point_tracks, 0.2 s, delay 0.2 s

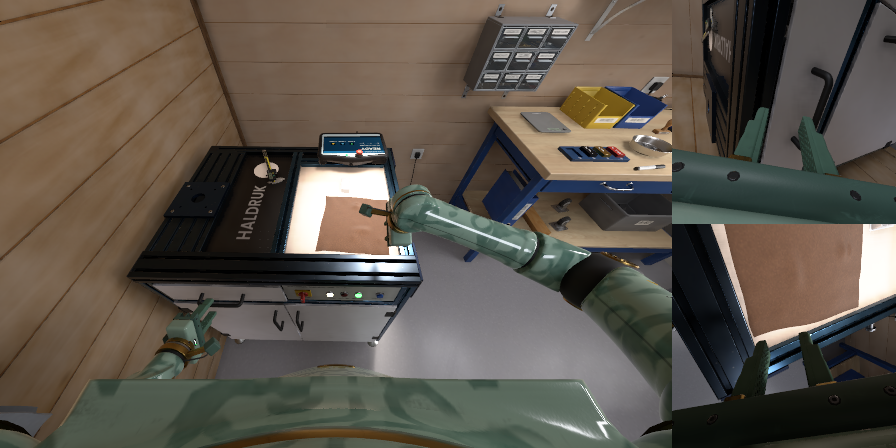R 149 19 633, 0 23 97, 2 -97 23, 33. L -348 235 617, 1 -36 93, -2 93 36, 34. Base. Head 0 51. Camera 1530, 0 -62 -78
0: (399.9, 219.4, 0.516)
1: (388.1, 239.1, 0.627)
2: (387.4, 220.8, 0.639)
10: (179.8, 346.2, 0.505)
11: (210.3, 315.9, 0.627)
12: (206.7, 300.2, 0.607)
base: (0.000, 0.000, 0.000)
head: (0.000, 0.899)

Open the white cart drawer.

0: (400.0, 219.3, 0.517)
1: (388.2, 239.0, 0.628)
2: (387.5, 220.7, 0.640)
10: (182.1, 358.2, 0.543)
11: (210.1, 324.6, 0.663)
12: (205.9, 311.2, 0.640)
